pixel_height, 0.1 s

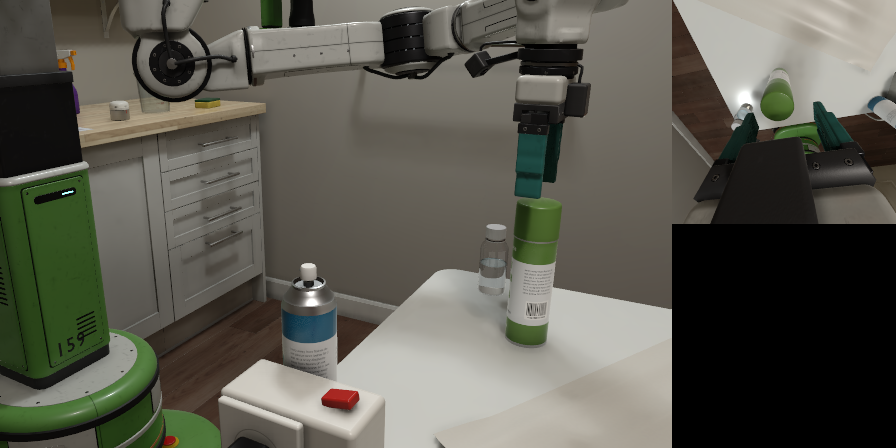R 241 169 705, -1 100 0, -49 -1 -87, 80. Camera 388, 0 30 95, 100 0 0

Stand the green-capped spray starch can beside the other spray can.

R542178217500500500500
